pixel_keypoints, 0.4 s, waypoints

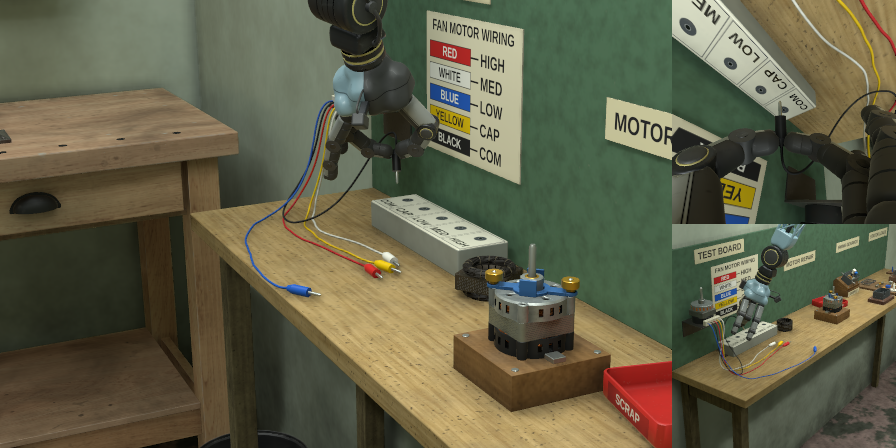R 87 -105 1685, 26 72 65, -93 1 36, 5, tips 0 -18 158, 30 95 176, 0 10 161, -30 95 176. Camera 522, -3 -96 -29

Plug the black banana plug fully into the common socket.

R545336507573391522561389522t500513492i500500500m500480487r500501500
